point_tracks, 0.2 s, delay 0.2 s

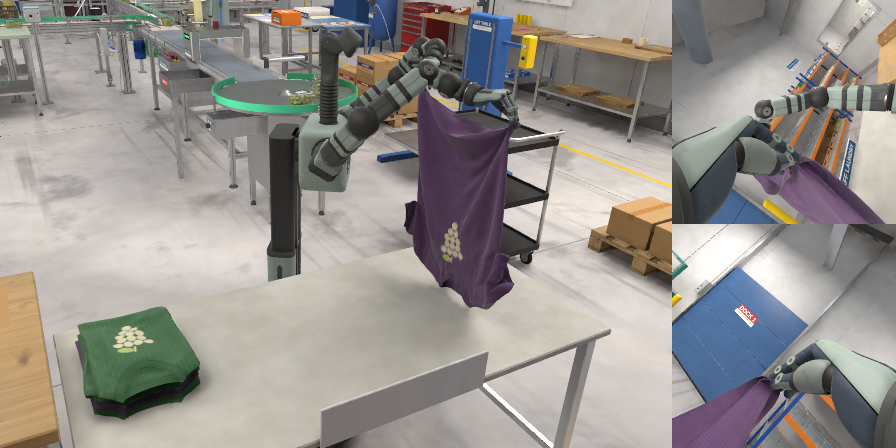R 478 -282 1619, 57 82 1, 56 -38 -73, 0, tips 12 37 105, 19 41 105, 2 40 106, -10 39 102. L 280 -446 1952, -16 98 -14, 22 17 96, 0, tips 11 -37 104, 18 -36 103, 7 -44 107, -11 -38 102. Base. Camera 1925, 2 -90 -43
0: (488.0, 80.9, 1.618)
1: (510.3, 119.7, 1.627)
2: (516.1, 115.9, 1.612)
3: (0.012, 0.037, 0.105)
4: (0.019, 0.041, 0.105)
5: (0.002, 0.040, 0.106)
6: (-0.010, 0.039, 0.102)
10: (426.8, 50.4, 1.969)
11: (421.8, 86.4, 1.961)
12: (421.3, 83.9, 1.942)
13: (0.011, -0.037, 0.104)
14: (0.018, -0.036, 0.103)
15: (0.007, -0.044, 0.107)
16: (-0.011, -0.038, 0.102)
base: (0.000, 0.000, 0.000)

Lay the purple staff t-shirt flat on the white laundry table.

0: (473.3, 99.3, 1.613)
1: (493.3, 139.5, 1.623)
2: (499.2, 136.2, 1.608)
3: (0.017, 0.072, 0.086)
4: (0.015, 0.022, 0.096)
5: (0.004, 0.031, 0.100)
10: (412.7, 66.7, 1.968)
11: (407.3, 102.7, 1.961)
12: (406.6, 100.3, 1.941)
13: (0.017, -0.067, 0.087)
14: (0.015, -0.022, 0.094)
15: (0.004, -0.032, 0.100)
